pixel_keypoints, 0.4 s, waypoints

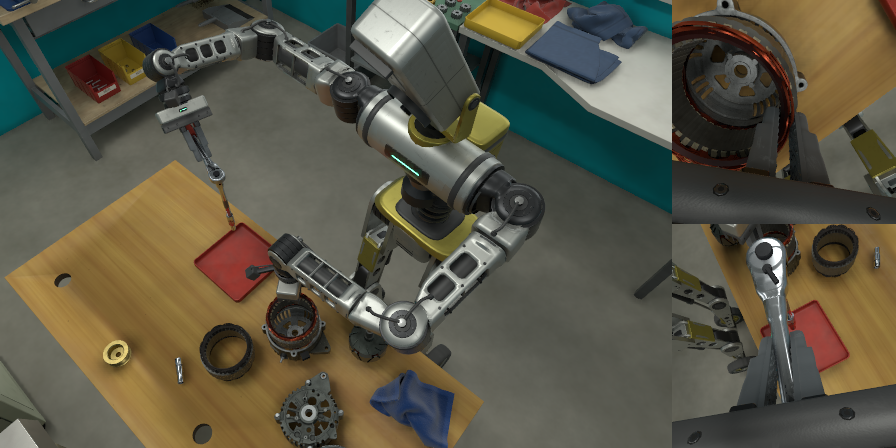R -308 -161 1091, 35 88 31, -84 44 -30, 13. L -98 171 1150, 2 54 84, 13 -83 54, 11. Base. Camera 1176, 0 -58 -82

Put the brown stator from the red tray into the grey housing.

R343320499371392497363396500 L454573497460598496458610502 B500500500
